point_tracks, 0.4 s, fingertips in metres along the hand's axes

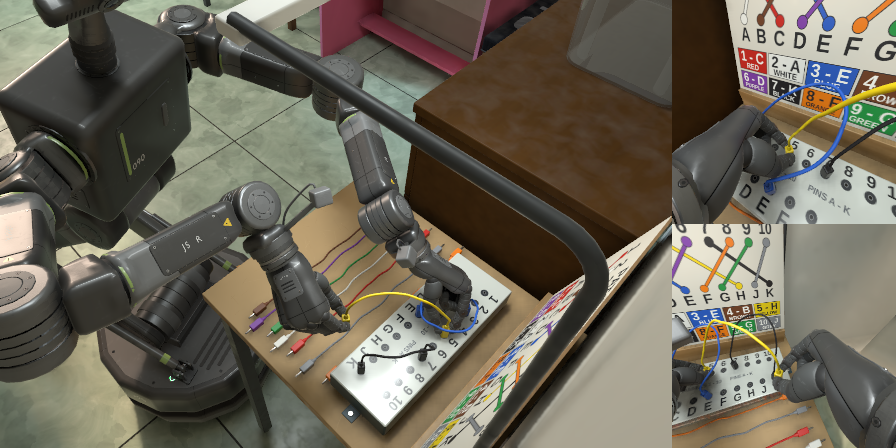R 9 144 819, 52 46 73, 16 78 -61, 1, tips 16 36 124, 16 58 126, 7 45 62, -10 43 56, -22 41 51. L 188 175 921, 1 94 34, -100 2 -2, 0, tips 15 -36 124, 16 -56 126, 7 -45 63, -10 -43 55, -22 -42 51. Base. Camera 900, 0 -62 -79
0: (296.3, 288.5, 0.732)
1: (339.9, 311.5, 0.825)
2: (342.2, 323.5, 0.813)
3 thumb: (0.016, 0.036, 0.124)
4 index: (0.016, 0.058, 0.126)
5 middle: (0.007, 0.045, 0.062)
6 ring: (-0.010, 0.043, 0.056)
7 little: (-0.022, 0.041, 0.051)
10: (448.9, 261.0, 0.880)
11: (439.0, 325.3, 0.921)
12: (450.6, 325.0, 0.921)
13 thumb: (0.015, -0.036, 0.124)
14 index: (0.016, -0.056, 0.126)
15 middle: (0.007, -0.045, 0.063)
16 ring: (-0.010, -0.043, 0.055)
17 little: (-0.022, -0.042, 0.051)
base: (0.000, 0.000, 0.000)

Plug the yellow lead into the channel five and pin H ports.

0: (296.4, 288.5, 0.732)
1: (340.0, 311.6, 0.825)
2: (342.2, 323.4, 0.813)
3 thumb: (0.017, 0.046, 0.121)
4 index: (0.017, 0.049, 0.123)
5 middle: (0.006, 0.045, 0.062)
7 little: (-0.021, 0.041, 0.052)
10: (446.6, 263.4, 0.886)
11: (436.5, 326.9, 0.928)
12: (448.3, 326.6, 0.928)
13 thumb: (0.018, -0.064, 0.112)
14 index: (0.022, -0.029, 0.112)
15 middle: (0.006, -0.045, 0.063)
16 ring: (-0.011, -0.043, 0.055)
